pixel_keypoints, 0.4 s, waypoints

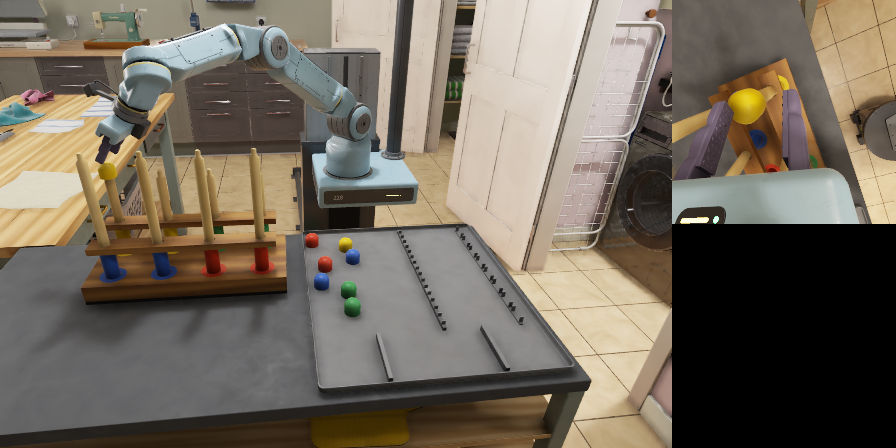R -476 -162 964, -56 70 45, 7 -49 87, 47. Base. Camera 1478, 1 -87 -49

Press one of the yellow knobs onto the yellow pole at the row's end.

R300318508273393508287377507 B500500500
